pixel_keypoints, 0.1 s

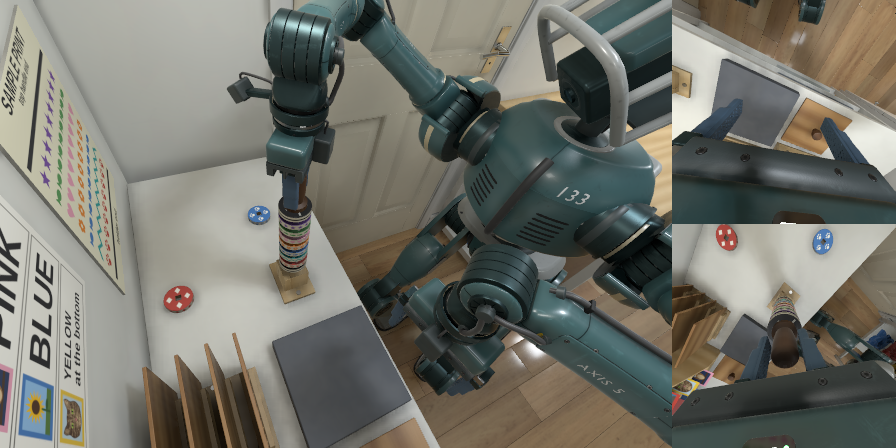R -61 -52 493, -12 61 78, 23 -75 62, 39. L 131 187 478, -13 62 77, 60 67 -43, 110. Base. Camera 637, 13 -62 -77

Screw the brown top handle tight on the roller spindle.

R462348503463471505456429498 L621640501 B500500500
